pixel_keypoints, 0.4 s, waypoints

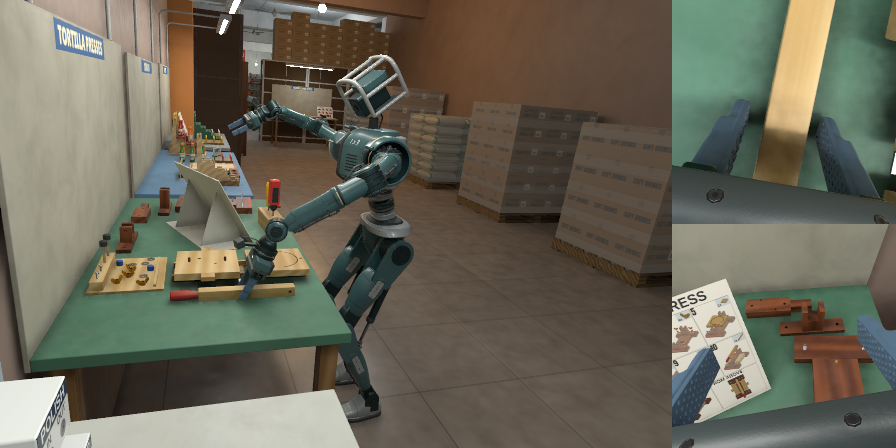R -464 -425 1945, -87 48 -13, -35 -42 84, 110. L -272 194 1253, -50 86 13, -29 -30 91, 54. Base. Camera 1387, 8 -95 -29

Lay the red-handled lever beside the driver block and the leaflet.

R420341500 L426546500406594488406603513
